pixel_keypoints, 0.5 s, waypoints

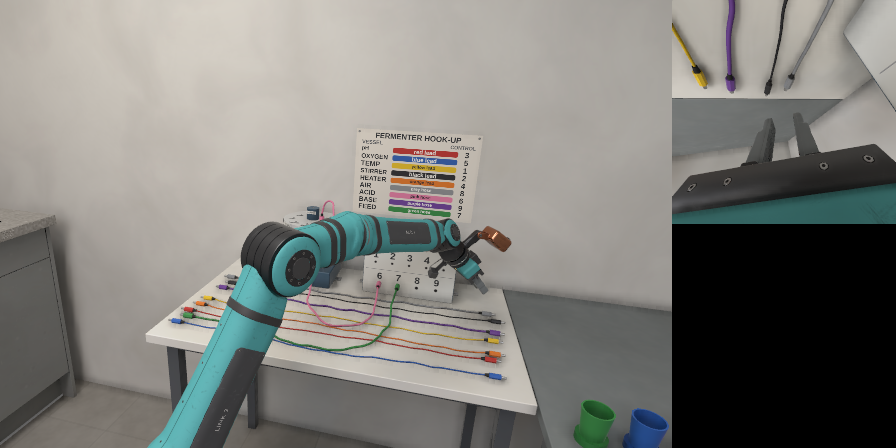R 426 185 1268, 61 68 40, -23 -33 92, 27. Camera 652, 4 -95 -30

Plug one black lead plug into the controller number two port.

R630574530658621503655610504
